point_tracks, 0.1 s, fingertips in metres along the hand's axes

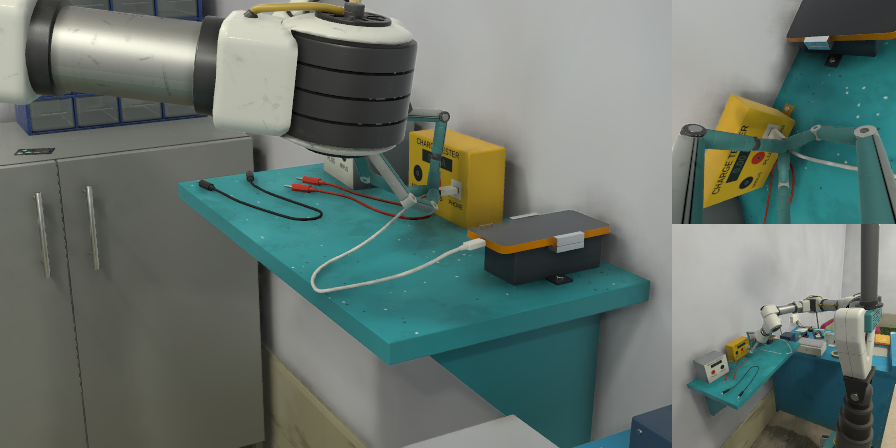R 140 -28 1179, 69 56 45, -63 78 0, 0, tips 0 -2 165, 6 4 168, -7 4 167. Camera 375, -1 -95 -31
0: (382.1, 144.5, 1.125)
1: (450.2, 194.9, 1.179)
2: (440.3, 207.2, 1.179)
3 thumb: (0.000, -0.002, 0.165)
4 index: (0.006, 0.004, 0.168)
5 middle: (-0.007, 0.004, 0.167)

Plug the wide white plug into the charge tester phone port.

0: (391.1, 143.5, 1.130)
1: (458.6, 193.7, 1.184)
2: (448.8, 205.9, 1.184)
3 thumb: (0.000, 0.002, 0.162)
4 index: (-0.004, -0.002, 0.162)
5 middle: (0.002, -0.001, 0.162)
